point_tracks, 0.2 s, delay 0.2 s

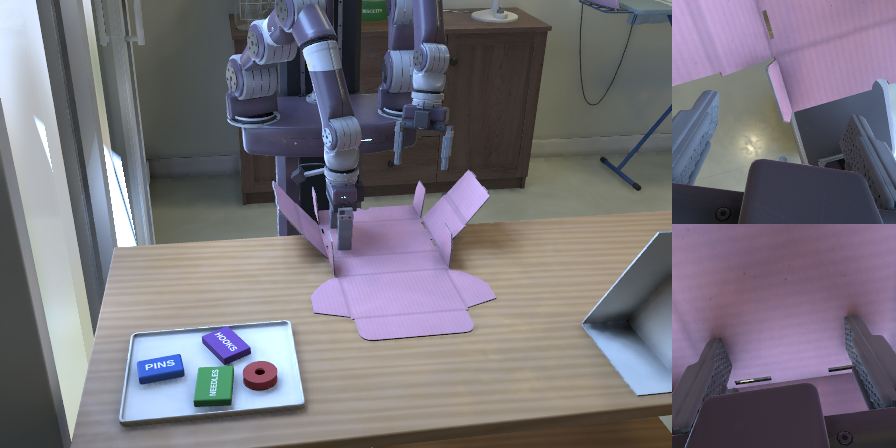R 9 20 1571, -1 89 46, 17 45 -87, 87. L 190 -139 1647, -7 97 23, -95 -13 28, 94. Base. Camera 1514, 1 -89 -46
0: (340.3, 180.5, 1.516)
1: (335.3, 220.8, 1.618)
2: (343.9, 244.4, 1.524)
10: (425.5, 106.2, 1.619)
11: (395.4, 157.7, 1.663)
12: (445.7, 163.3, 1.631)
base: (0.000, 0.000, 0.000)

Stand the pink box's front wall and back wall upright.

0: (339.8, 184.1, 1.520)
1: (334.5, 223.7, 1.622)
2: (343.1, 247.8, 1.528)
10: (412.0, 111.5, 1.633)
11: (389.6, 164.2, 1.688)
12: (434.7, 167.1, 1.625)
